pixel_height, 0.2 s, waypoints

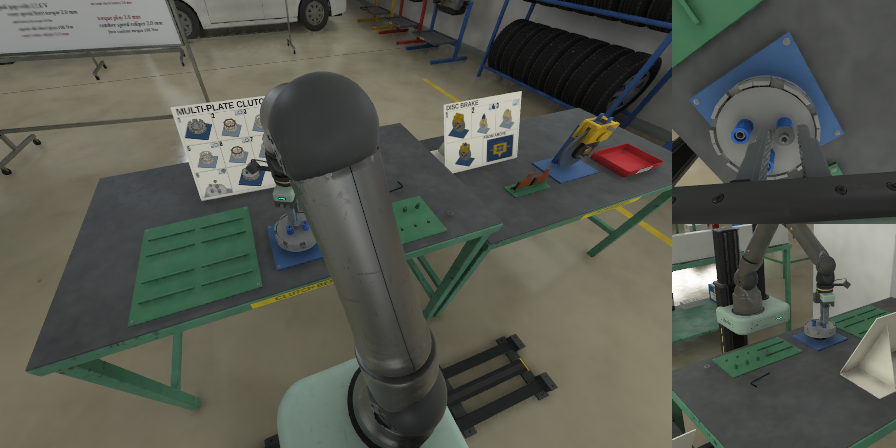R -121 532 509, 0 100 0, 12 0 99, 27. Base. Camera 625, 0 75 66, 100 0 0

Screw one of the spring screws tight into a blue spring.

R292212093500447500500 B500500500
